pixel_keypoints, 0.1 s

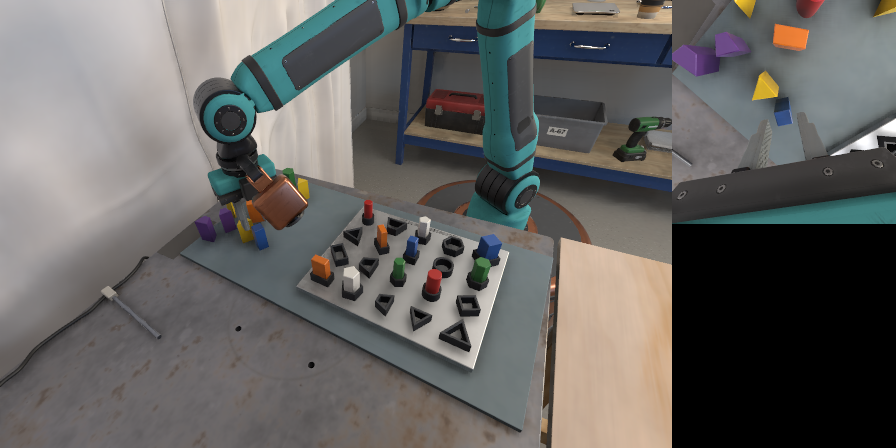R -162 -10 678, 6 75 65, 84 -39 37, 33. Camera 1244, -6 -75 -65

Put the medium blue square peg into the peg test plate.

R407430526409511523433496523
